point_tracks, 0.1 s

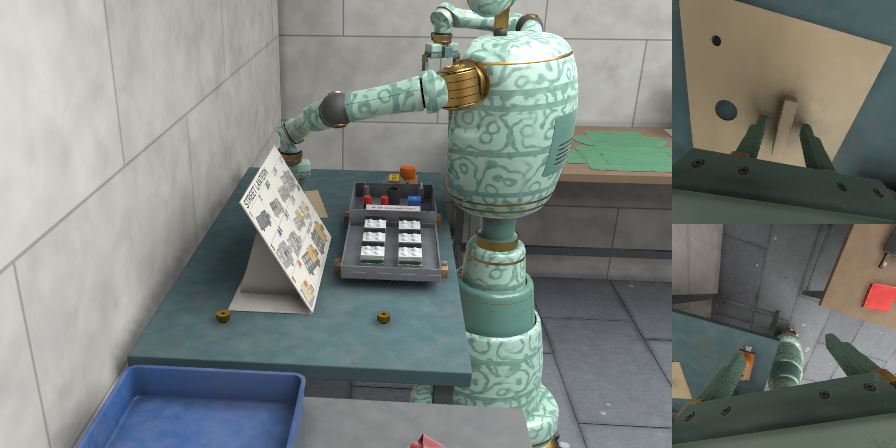R 366 -516 2471, -1 92 39, 91 -16 39, 110. L -134 -76 2163, 0 92 38, 99 -6 14, 46. Base. Camera 792, 0 -92 -39
0: (441.1, 42.0, 2.424)
1: (423.0, 78.1, 2.445)
2: (454.3, 75.4, 2.496)
10: (290.4, 161.1, 2.117)
11: (302.2, 197.7, 2.168)
12: (280.8, 198.9, 2.158)
base: (0.000, 0.000, 0.000)

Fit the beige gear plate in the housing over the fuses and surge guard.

0: (441.2, 42.0, 2.424)
1: (423.1, 78.2, 2.445)
2: (454.3, 75.4, 2.496)
10: (290.4, 161.2, 2.117)
11: (295.7, 198.2, 2.165)
12: (287.2, 198.7, 2.162)
